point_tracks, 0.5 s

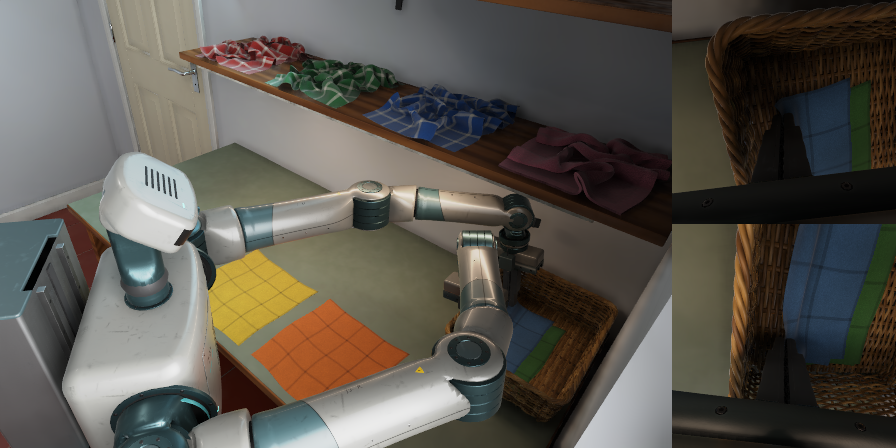R 317 276 1054, 11 88 46, 73 24 -64, 2. L 452 196 1177, 14 86 49, 73 24 -64, 2. Base. Camera 1647, 4 -81 -58
0: (473.5, 300.7, 0.999)
1: (467.6, 340.3, 1.061)
2: (476.4, 344.2, 1.047)
10: (511.9, 260.6, 1.118)
11: (513.9, 300.1, 1.170)
12: (505.6, 297.2, 1.184)
base: (0.000, 0.000, 0.000)

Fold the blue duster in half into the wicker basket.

0: (474.1, 301.2, 0.998)
1: (467.4, 340.4, 1.062)
2: (475.3, 344.1, 1.049)
10: (512.5, 261.2, 1.117)
11: (513.1, 300.0, 1.173)
12: (505.6, 297.2, 1.185)
